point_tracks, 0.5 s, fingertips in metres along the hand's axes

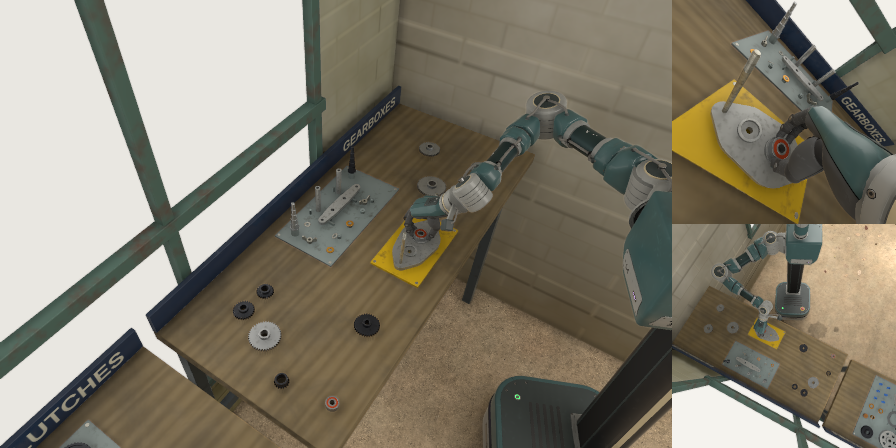R 229 24 1419, 2 65 76, -87 -37 34, 29, tips 15 24 124, 24 68 125, 5 68 125, -10 43 56, -22 42 51. Base. Camera 1091, 0 -68 -73
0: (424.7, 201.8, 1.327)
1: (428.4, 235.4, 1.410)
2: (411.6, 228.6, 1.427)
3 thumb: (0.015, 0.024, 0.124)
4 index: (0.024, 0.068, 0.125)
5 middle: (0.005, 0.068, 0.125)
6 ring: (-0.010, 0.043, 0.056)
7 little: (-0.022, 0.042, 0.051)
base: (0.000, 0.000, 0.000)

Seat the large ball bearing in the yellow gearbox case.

0: (425.0, 202.8, 1.330)
1: (426.3, 235.2, 1.415)
2: (414.6, 230.5, 1.427)
3 thumb: (0.016, 0.034, 0.122)
4 index: (0.023, 0.063, 0.124)
5 middle: (0.005, 0.063, 0.123)
7 little: (-0.022, 0.041, 0.051)
